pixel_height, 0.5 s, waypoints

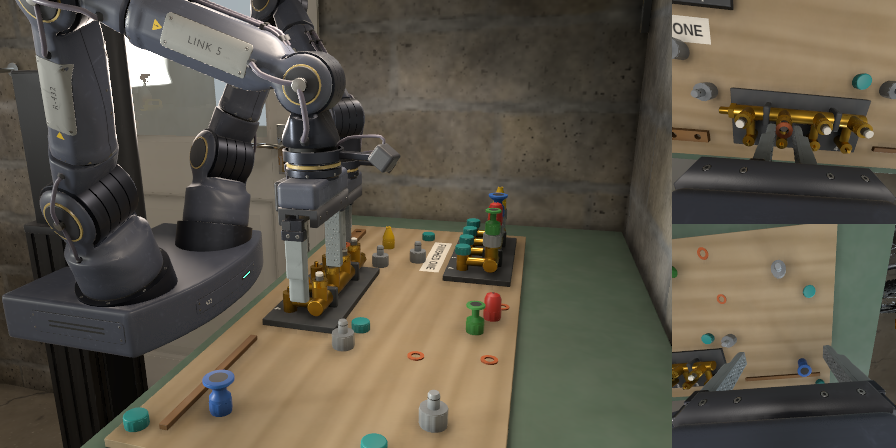R -28 251 669, 0 100 0, -32 0 -95, 110. L 4 329 1052, 0 100 0, -32 0 -95, 24. Base. Camera 447, -1 27 96, 100 3 0

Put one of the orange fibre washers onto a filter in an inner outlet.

R317271196500501501500 L342247100500501500497 B500500500
